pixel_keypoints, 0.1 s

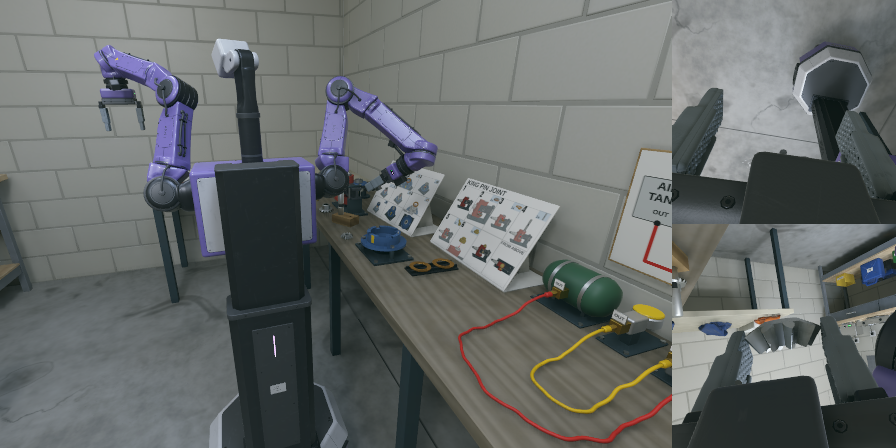R 134 -138 1187, -69 40 61, -54 29 -79, 57. L -733 -338 1167, 1 94 34, 95 -11 28, 94. Base. Camera 556, -1 -94 -34

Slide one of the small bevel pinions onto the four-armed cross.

R564415500540437496533443503 L282299500 B555500500
